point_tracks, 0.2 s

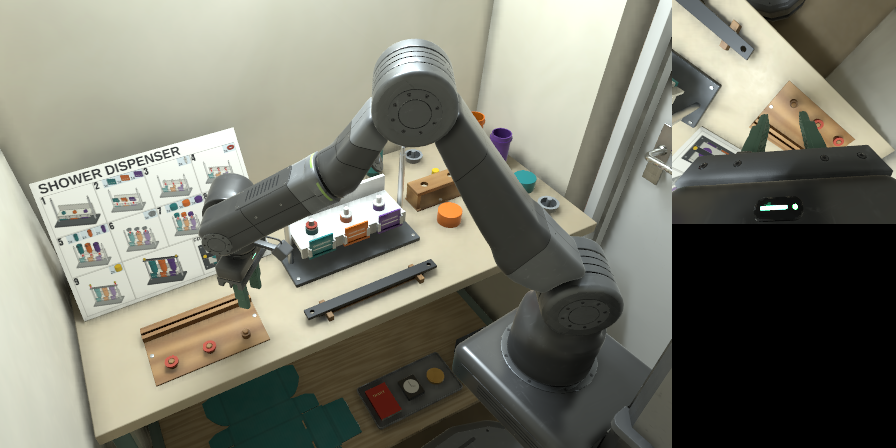R -163 130 1038, 3 74 67, -31 65 -70, 41. Base. Camera 907, -3 -74 -67
0: (239.3, 246.5, 0.957)
1: (255.4, 279.9, 1.059)
2: (242.1, 303.4, 1.017)
base: (0.000, 0.000, 0.000)

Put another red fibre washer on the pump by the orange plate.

0: (212.9, 267.6, 0.951)
1: (231.8, 299.2, 1.053)
2: (216.9, 323.5, 1.011)
